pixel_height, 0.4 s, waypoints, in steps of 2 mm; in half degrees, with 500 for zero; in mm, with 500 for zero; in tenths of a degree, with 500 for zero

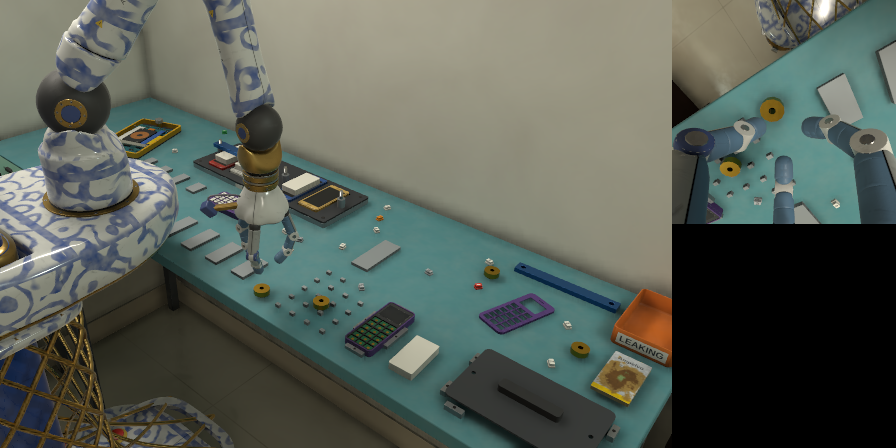R -115 646 962, -1 100 1, 21 -1 98, 38, tips 0 -27 146, 23 13 146, -24 14 146. Base. Camera 1516, 1 51 86, 100 -2 0

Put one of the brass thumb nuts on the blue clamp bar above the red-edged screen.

R261287408498497500499t500500500i500500500m500500500 B500500500
